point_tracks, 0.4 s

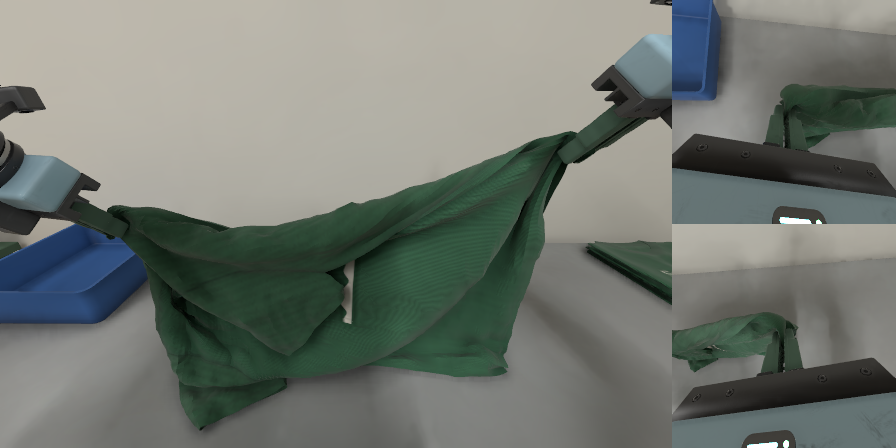R 300 -90 323, -13 44 89, 98 -9 19, 4. L -302 4 347, 13 43 89, 98 9 -19, 4. Base. Head 0 26. Camera 435, 0 -90 -43
0: (713.4, 51.3, 0.216)
1: (568.1, 150.8, 0.321)
2: (583.4, 150.1, 0.325)
10: (-8.1, 171.5, 0.240)
11: (117.2, 226.7, 0.345)
12: (102.4, 225.0, 0.350)
base: (0.000, 0.000, 0.000)
head: (0.001, 0.449)

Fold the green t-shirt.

0: (623.8, 107.0, 0.283)
1: (528.7, 175.2, 0.387)
2: (541.1, 174.5, 0.391)
10: (62.0, 192.7, 0.301)
11: (150.0, 235.7, 0.405)
12: (136.1, 234.1, 0.409)
head: (0.001, 0.451)
